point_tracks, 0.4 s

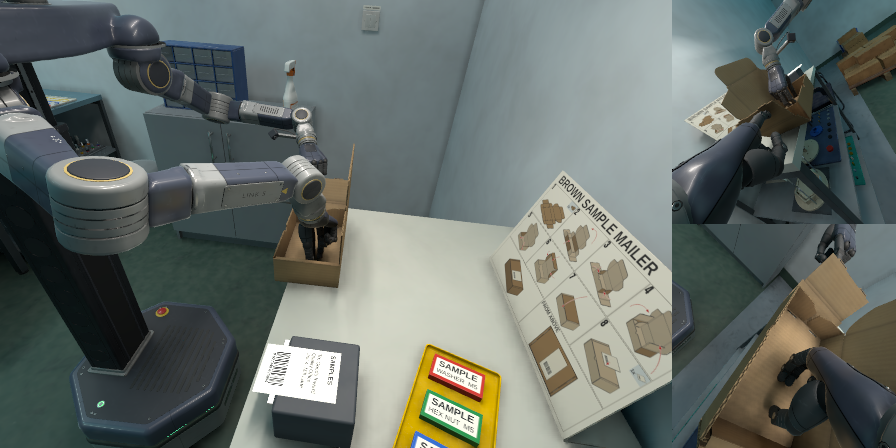R -52 79 764, 3 95 32, 16 -32 93, 35, tips 15 21 124, 23 70 123, 6 72 125, -10 40 66, -21 39 59. L -81 -111 1017, 5 97 23, -30 -20 93, 0, tips 31 -83 87, 27 -146 93, 5 -40 64, -10 -38 59, -21 -38 54. Base. Camera 1319, 6 -83 -56
0: (309.7, 207.2, 0.726)
1: (309.9, 261.8, 0.739)
2: (315.1, 251.9, 0.790)
3: (0.015, 0.021, 0.124)
4: (0.023, 0.070, 0.123)
5: (0.006, 0.072, 0.125)
6: (-0.010, 0.040, 0.066)
7: (-0.021, 0.039, 0.059)
10: (306.2, 147.4, 0.989)
11: (308.2, 186.8, 1.026)
12: (309.6, 187.4, 1.008)
13: (0.031, -0.083, 0.087)
14: (0.027, -0.146, 0.093)
15: (0.005, -0.040, 0.064)
16: (-0.010, -0.038, 0.059)
17: (-0.021, -0.038, 0.054)
base: (0.000, 0.000, 0.000)

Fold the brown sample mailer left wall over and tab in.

0: (309.3, 214.0, 0.736)
1: (308.4, 269.6, 0.739)
2: (315.2, 257.1, 0.806)
3: (0.015, 0.022, 0.124)
4: (0.027, 0.102, 0.124)
5: (0.006, 0.073, 0.125)
10: (317.7, 150.0, 0.945)
11: (317.2, 191.7, 0.970)
12: (317.7, 191.9, 0.950)
14: (0.027, -0.139, 0.102)
17: (-0.021, -0.038, 0.055)
